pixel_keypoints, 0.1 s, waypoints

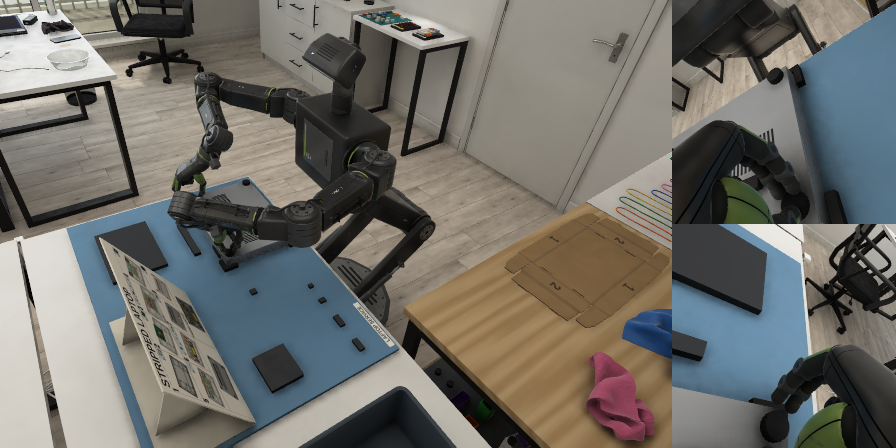R -465 -91 1470, -8 77 64, -97 9 -22, 36, tips 14 21 124, 24 72 125, 6 72 126, -10 40 64, -21 40 59. L -299 70 1286, -7 76 64, -69 42 -58, 9, tips 12 -35 122, 23 -57 124, 6 -61 125, -10 -42 58, -21 -41 52. Base. Camera 954, 7 -77 -64

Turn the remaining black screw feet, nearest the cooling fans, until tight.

R351410499367456500345458499t501494500i500506500m500506500r500500501l500500500 L390488503390540505397535501t504489496i499502499m500507497r500500500l500500500 B500500500
